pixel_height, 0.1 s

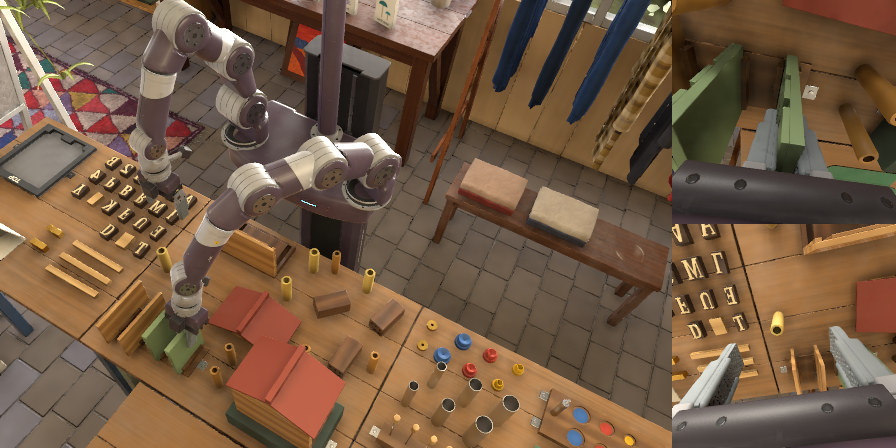R -372 1083 861, 0 100 0, 87 0 -49, 94. L -299 1251 568, -11 97 -21, 87 0 -49, 18. Base. Camera 1352, 5 80 60, 100 -6 0

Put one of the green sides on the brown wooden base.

R167204269 L186337102500500500491 B500500500
